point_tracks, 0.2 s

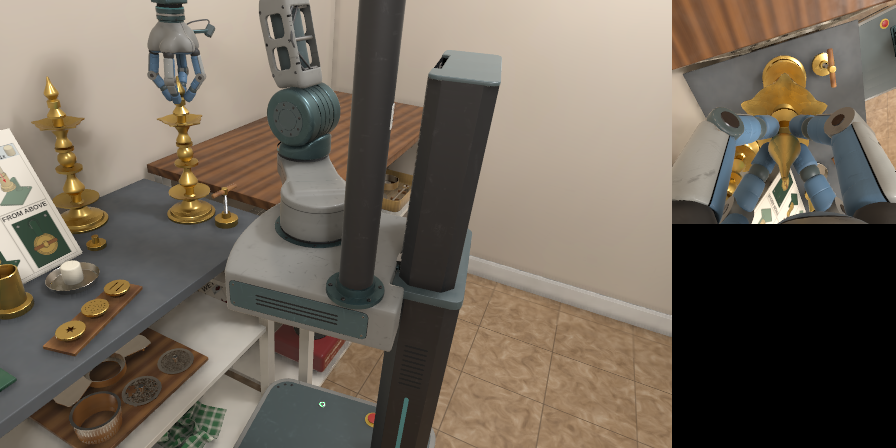R -370 -307 1110, -6 87 49, 2 49 -87, 22, tips 0 -20 158, 20 0 158, 0 21 158, -20 0 158. Base. Camera 579, 6 -87 -49
0: (172.2, 38.7, 1.051)
1: (180.3, 90.5, 1.128)
2: (175.5, 95.1, 1.092)
3: (0.000, -0.020, 0.158)
4: (0.020, 0.000, 0.158)
5: (0.000, 0.021, 0.158)
6: (-0.020, 0.000, 0.158)
base: (0.000, 0.000, 0.000)

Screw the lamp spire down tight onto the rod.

0: (171.7, 38.7, 1.050)
1: (181.4, 91.7, 1.120)
2: (173.5, 93.9, 1.099)
3: (0.000, -0.007, 0.151)
4: (0.000, 0.000, 0.147)
5: (0.000, 0.001, 0.147)
6: (0.000, 0.000, 0.147)
